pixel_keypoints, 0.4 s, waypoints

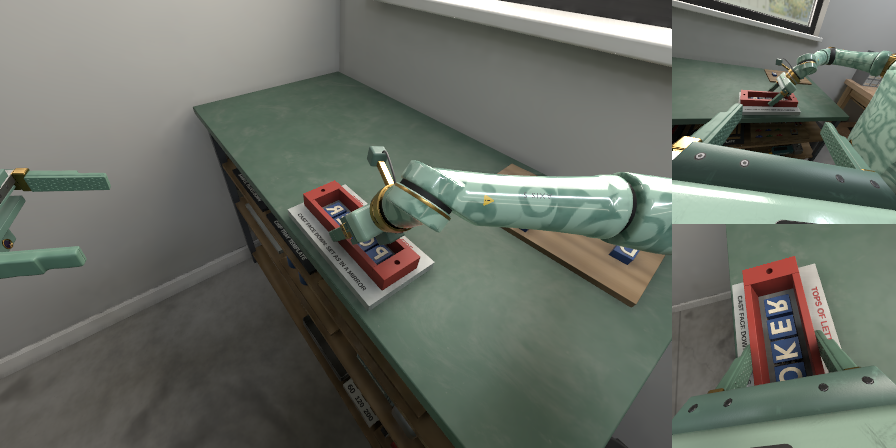R 36 2 540, -35 17 92, 82 -41 39, 80. L -276 -10 314, 93 -7 36, 30 70 -65, 110. Base. Camera 432, 0 -69 -72

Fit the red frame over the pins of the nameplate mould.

R551481501494519495540483504 L115498498229555498262432498 B500500500
